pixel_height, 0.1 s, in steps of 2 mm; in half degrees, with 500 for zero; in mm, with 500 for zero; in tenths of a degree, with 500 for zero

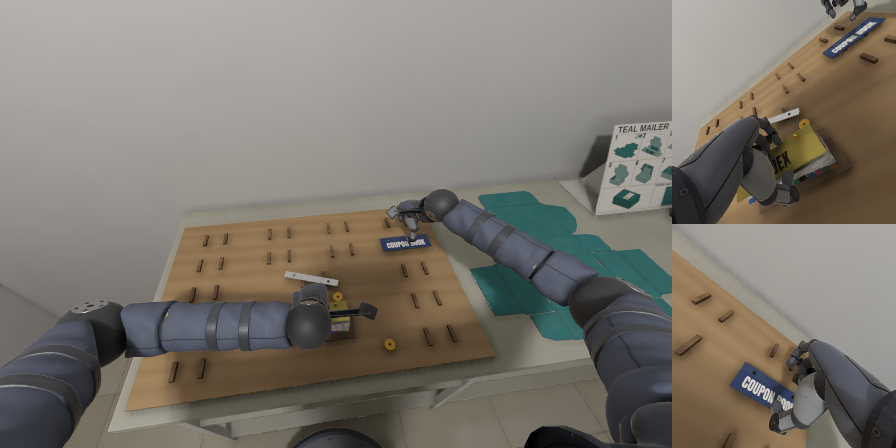R 203 607 538, 0 100 0, -14 0 99, 36, tips 15 12 113, 15 83 114, 6 43 74, -10 40 66, -22 39 59. L -33 620 279, 5 100 -1, 14 -2 -99, 26, tips 16 -19 106, 16 -75 108, 6 -43 70, -10 -41 62, -21 -40 56. Base. Camera 1549, 0 73 68, 100 0 0

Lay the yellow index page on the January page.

R403229471t500500500i500501501m500500500r500500500l500501500 L321315463500500499501t500502501i500499500m500500501r500500500l500500500 B500500500
